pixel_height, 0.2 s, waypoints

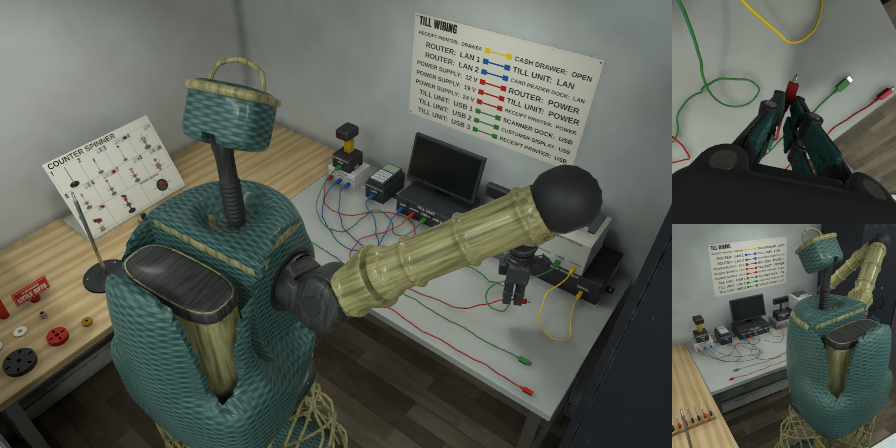R 463 1185 1055, 5 100 -1, -23 0 -97, 11. Base. Camera 1314, -2 65 76, 100 3 0

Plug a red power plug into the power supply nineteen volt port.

R505284132500482500489 B500500500
